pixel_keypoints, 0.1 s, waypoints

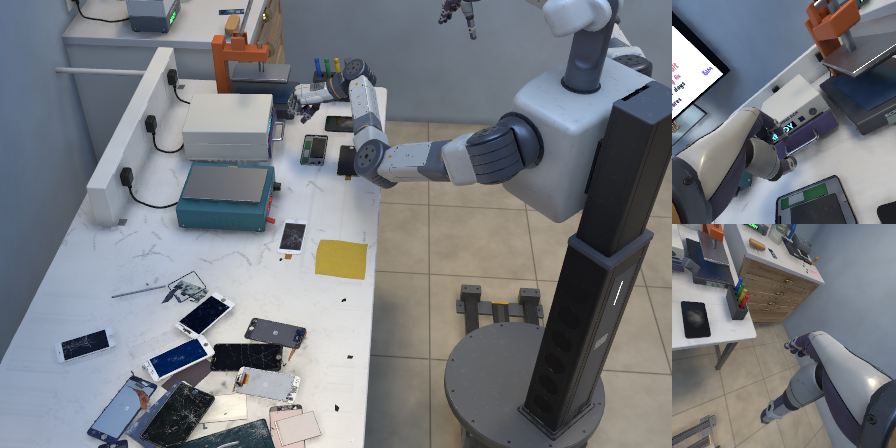R 334 -540 2099, 1 74 67, -63 -52 58, 96, tips 15 -12 123, 21 106 124, 4 106 125, -13 107 122, -28 104 102. L -107 -299 2124, -38 67 63, 92 29 24, 6, tips 15 -27 125, 21 -62 126, 5 -35 73, -9 -33 67, -19 -34 63. Base. Camera 1301, -1 -74 -67

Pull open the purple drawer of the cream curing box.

R624147500 L467298508455350507449347508t500500500i500500500m500500500r500500500l501500500 B500500499
